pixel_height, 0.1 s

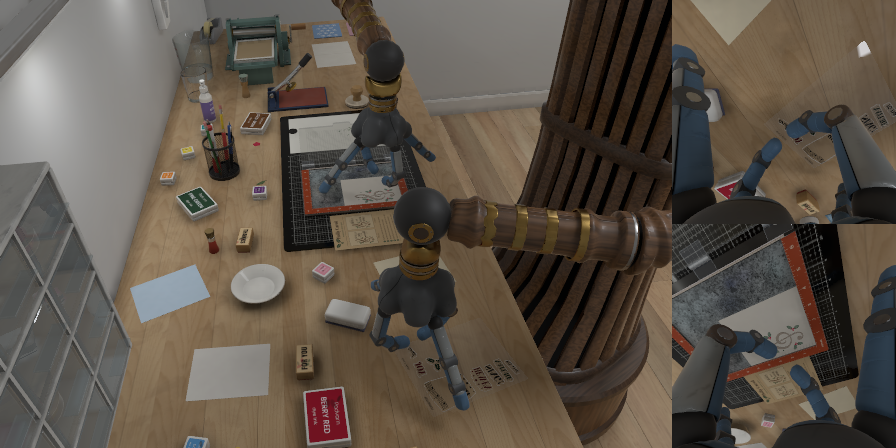R 69 745 1055, -3 100 -5, 46 -3 -89, 33, tips 0 -26 163, 144 0 159, 0 26 163, -146 0 157. L 100 775 601, 0 100 0, 91 0 41, 17, tips 0 18 163, 139 0 164, 0 -18 163, -146 0 158. Base. Camera 809, -3 64 77, 100 5 0

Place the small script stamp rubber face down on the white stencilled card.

R379177064500500500501t500500500i502500498m500500500r500500500 L412345021500500500499t500499499i504500496m500500500r500500500 B500500500
